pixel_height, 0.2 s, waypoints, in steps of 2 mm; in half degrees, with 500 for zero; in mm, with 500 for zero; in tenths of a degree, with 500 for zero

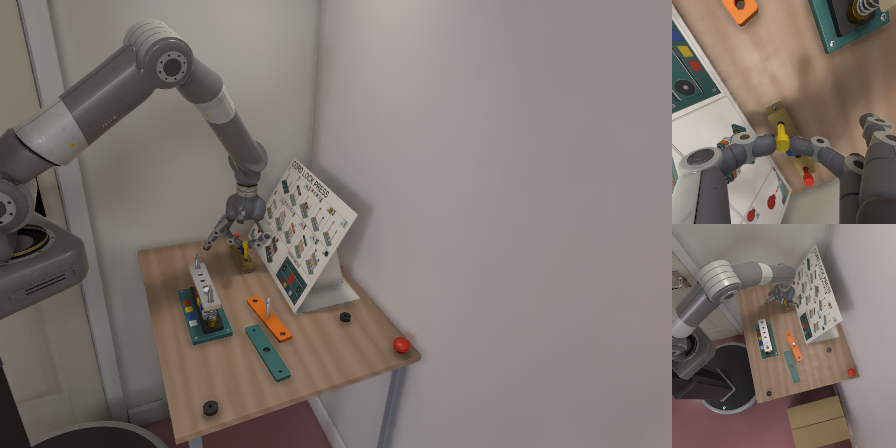R -215 683 1132, -4 100 0, -100 -4 4, 13, tips 0 -21 158, 30 104 172, 0 16 160, -30 104 172. Base. Camera 1543, 4 46 89, 100 -9 0

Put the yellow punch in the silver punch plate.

R240240444500500500488t500506498i500493504m500491496r500493504 B500500500
